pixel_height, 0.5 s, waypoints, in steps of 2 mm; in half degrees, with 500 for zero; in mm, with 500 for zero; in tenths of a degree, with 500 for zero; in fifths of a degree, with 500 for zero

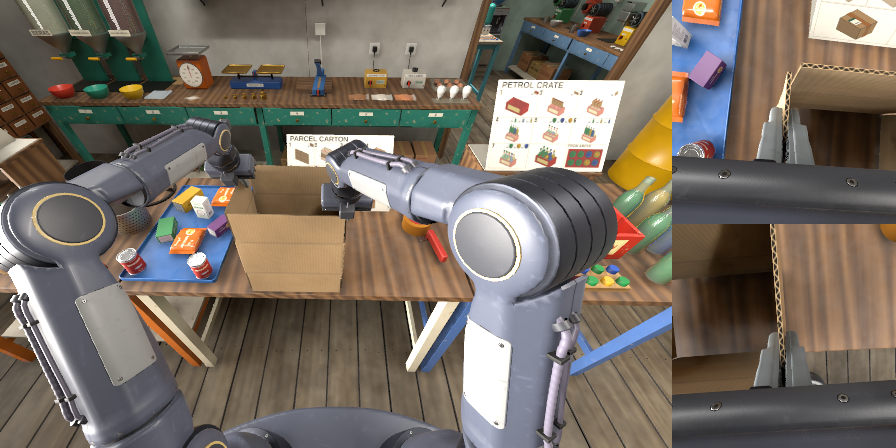R 24 477 507, 0 92 38, 100 0 0, 3. L -260 463 624, 0 88 48, 100 0 0, 3. Base. Head 0 45. Camera 1593, 0 71 71, 100 0 0

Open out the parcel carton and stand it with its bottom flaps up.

R344215558500498500497 L243182564500499500497 B500500500
